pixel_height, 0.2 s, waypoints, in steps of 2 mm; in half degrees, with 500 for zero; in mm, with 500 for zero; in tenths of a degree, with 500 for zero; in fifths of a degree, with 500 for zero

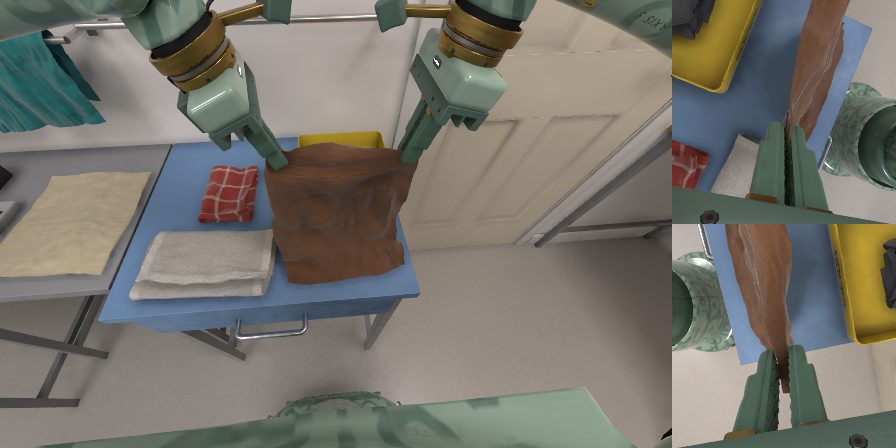R 100 227 281, -24 97 -2, -9 -1 100, 9. L -79 227 268, 34 94 9, 25 0 -97, 3. Base. Head -5 55. Camera 1282, 0 82 57, 100 0 0

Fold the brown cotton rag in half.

R415129542500500499496 L270136542501507499501 B500500500
